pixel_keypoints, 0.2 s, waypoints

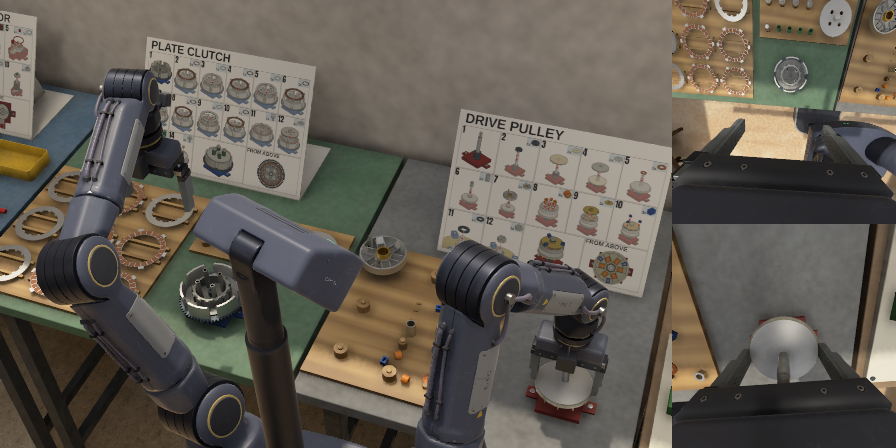R 402 273 1650, 6 71 70, 93 22 -30, 95. L -307 -48 1623, 6 72 69, 93 22 -30, 110. Base. Camera 1432, -6 -72 -70

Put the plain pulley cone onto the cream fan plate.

R734667500691716501762745499 L308376500355469500290446500 B500500500
